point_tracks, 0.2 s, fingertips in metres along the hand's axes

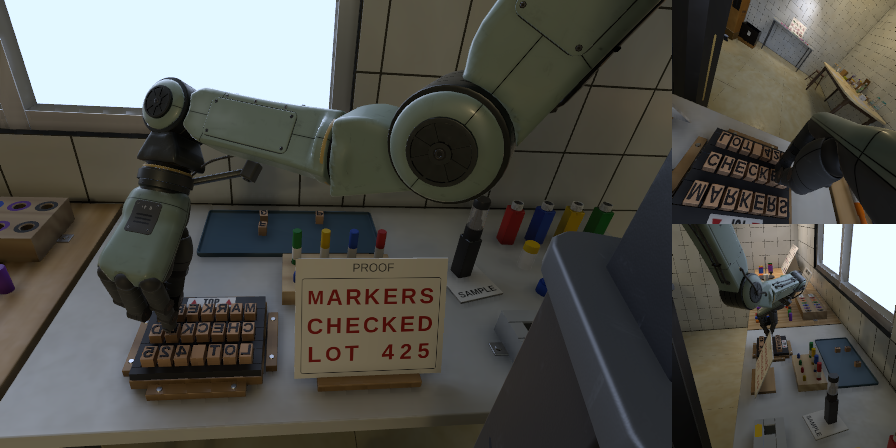R -219 121 530, -8 84 54, -21 52 -83, 0, tips 17 49 149, 23 61 150, 8 54 77, -14 51 68. Base. Camera 470, 8 -84 -54
0: (151.8, 240.4, 0.465)
1: (171.2, 310.1, 0.538)
2: (162.7, 320.9, 0.521)
3 thumb: (0.017, 0.049, 0.149)
4 index: (0.023, 0.061, 0.150)
5 middle: (0.008, 0.054, 0.077)
6 ring: (-0.014, 0.051, 0.068)
base: (0.000, 0.000, 0.000)

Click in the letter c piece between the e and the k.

0: (155.1, 240.3, 0.466)
1: (174.0, 309.9, 0.539)
2: (165.7, 320.7, 0.523)
3 thumb: (0.019, 0.050, 0.149)
4 index: (0.022, 0.062, 0.150)
5 middle: (0.008, 0.053, 0.083)
6 ring: (-0.014, 0.049, 0.074)
